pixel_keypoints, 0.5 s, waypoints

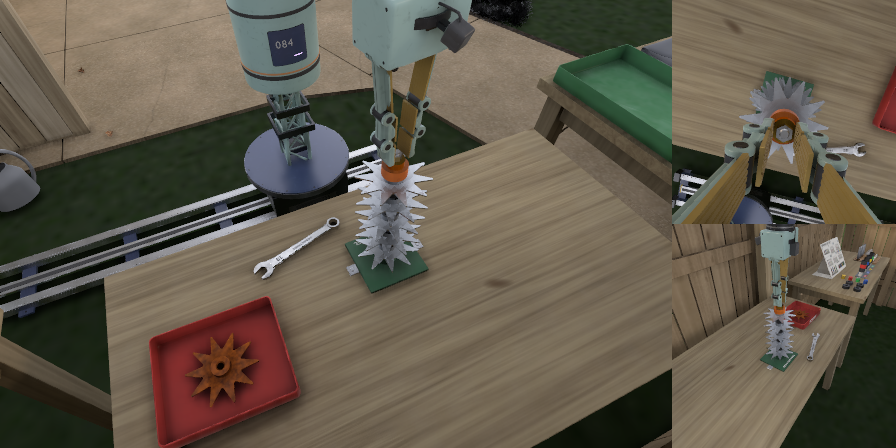R 97 -127 622, 4 62 78, -86 43 -29, 27. Camera 741, -4 -62 -79

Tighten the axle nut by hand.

R566279499566369507553394492
